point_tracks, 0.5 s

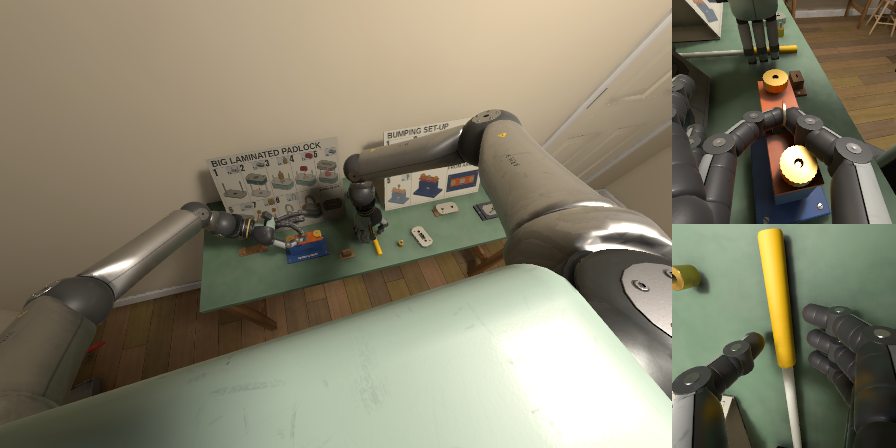R 133 34 826, 26 54 80, -95 30 11, 35, tips 0 -26 145, 23 24 147, 0 27 147, -23 29 147. L -116 40 732, 94 17 31, 1 87 -49, 0, tips 0 8 144, 23 -78 145, 0 -6 146, -23 -78 146. Base. Head -16 58. Camera 1600, 0 -52 -85
0: (366.4, 213.8, 0.729)
1: (378.5, 230.1, 0.822)
2: (364.0, 234.5, 0.829)
3: (0.000, -0.026, 0.145)
4: (0.023, 0.024, 0.147)
5: (0.000, 0.027, 0.147)
6: (-0.023, 0.029, 0.147)
10: (261.3, 229.5, 0.695)
11: (299.2, 238.1, 0.727)
12: (299.6, 232.6, 0.737)
13: (0.000, 0.008, 0.144)
14: (0.023, -0.078, 0.145)
15: (0.000, -0.006, 0.146)
16: (-0.023, -0.078, 0.146)
base: (0.000, 0.000, 0.000)
head: (-0.286, 1.021)

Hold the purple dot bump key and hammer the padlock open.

0: (366.3, 212.8, 0.725)
1: (378.1, 229.5, 0.818)
2: (364.4, 233.7, 0.824)
5: (0.000, 0.024, 0.147)
6: (-0.023, 0.024, 0.146)
10: (260.9, 229.2, 0.695)
11: (298.8, 237.7, 0.728)
12: (299.2, 232.2, 0.738)
13: (0.000, -0.015, 0.131)
14: (0.023, -0.079, 0.145)
15: (0.000, 0.021, 0.129)
head: (-0.284, 1.019)
